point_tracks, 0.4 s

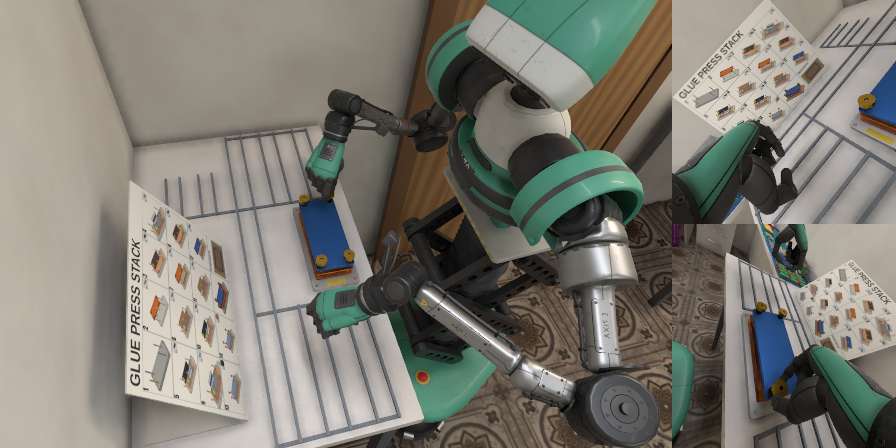R -17 -78 1156, -6 62 78, -39 71 -59, 10, tips 16 30 124, 16 65 125, 7 45 62, -10 42 56, -22 42 51. L -4 190 906, -6 61 79, 100 9 1, 9, tips 18 -30 107, 18 -64 108, 7 -43 74, -10 -40 66, -21 -39 60. Base. Camera 948, 6 -62 -78
0: (330.2, 156.0, 1.062)
1: (330.3, 187.6, 1.165)
2: (325.5, 195.6, 1.147)
3: (0.016, 0.030, 0.124)
4: (0.016, 0.065, 0.125)
5: (0.007, 0.045, 0.062)
6: (-0.010, 0.042, 0.056)
7: (-0.022, 0.042, 0.051)
10: (336.8, 290.3, 0.811)
11: (340.4, 321.8, 0.906)
12: (325.7, 320.5, 0.906)
13: (0.018, -0.030, 0.107)
14: (0.018, -0.064, 0.108)
15: (0.007, -0.043, 0.074)
16: (-0.010, -0.040, 0.066)
17: (-0.021, -0.039, 0.060)
base: (0.000, 0.000, 0.000)

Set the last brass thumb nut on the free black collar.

0: (330.1, 158.4, 1.068)
1: (329.4, 190.8, 1.168)
2: (326.2, 196.3, 1.156)
3: (0.017, 0.043, 0.121)
4: (0.017, 0.053, 0.122)
5: (0.007, 0.044, 0.063)
7: (-0.021, 0.041, 0.052)
13: (0.018, -0.029, 0.107)
